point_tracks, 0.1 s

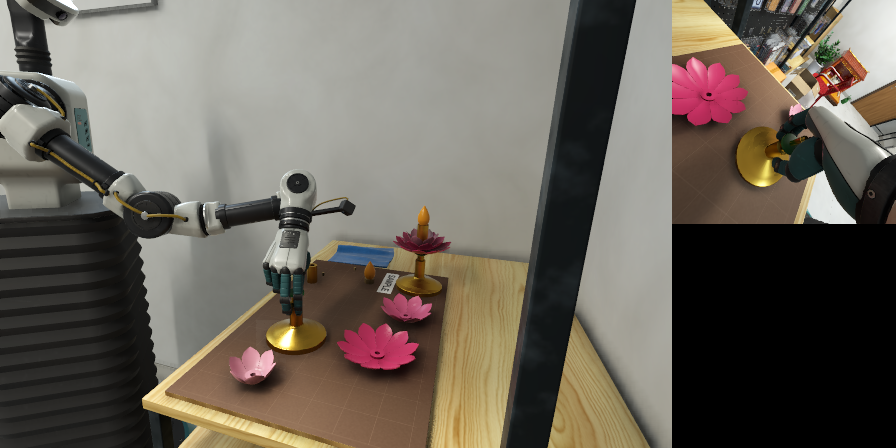R -76 149 703, -2 97 26, -11 26 -96, 28, tips 14 26 124, 24 68 126, 6 69 126, -10 43 56, -22 41 51. Base. Camera 407, 1 -97 -26
0: (294.4, 241.3, 0.672)
1: (297.7, 296.0, 0.726)
2: (292.3, 307.7, 0.680)
3: (0.014, 0.026, 0.124)
4: (0.024, 0.068, 0.126)
5: (0.006, 0.069, 0.126)
6: (-0.010, 0.043, 0.056)
7: (-0.022, 0.041, 0.051)
base: (0.000, 0.000, 0.000)

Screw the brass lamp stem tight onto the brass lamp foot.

0: (294.1, 241.9, 0.672)
1: (291.3, 296.2, 0.727)
2: (298.2, 308.7, 0.679)
3: (0.014, 0.023, 0.124)
4: (0.024, 0.072, 0.126)
5: (0.006, 0.071, 0.125)
6: (-0.010, 0.041, 0.063)
7: (-0.021, 0.039, 0.057)
